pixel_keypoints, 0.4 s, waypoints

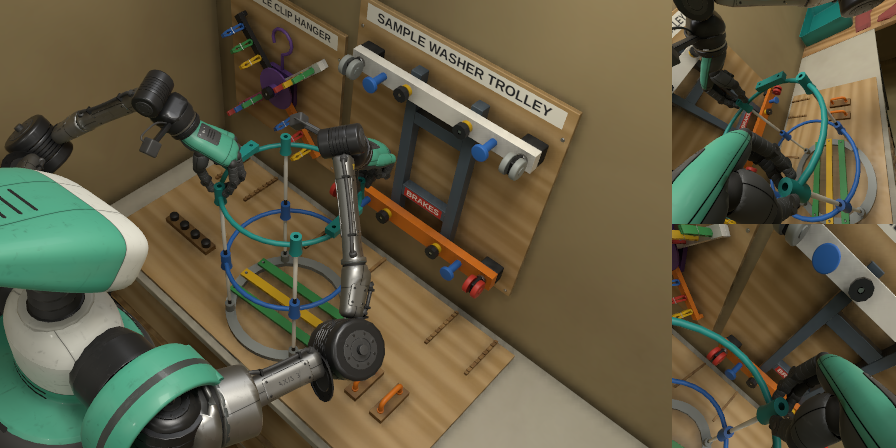R 47 -77 1381, -5 65 76, 58 -60 55, 10, tips 15 35 124, 24 62 126, 6 57 125, -10 43 56, -22 42 51. L -215 -68 1351, -6 65 76, -99 -12 2, 12, tips 15 -31 124, 24 -59 125, 5 -57 125, -10 -43 56, -22 -41 51. Base. Camera 2204, 6 -66 -75

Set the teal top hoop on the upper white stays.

R528376507520450509526440505t501519493i497485495m500494498r500500500l500500500 L381381508380449507390451507t503479493i498509496m500509496r500500500l500500500 B500500500
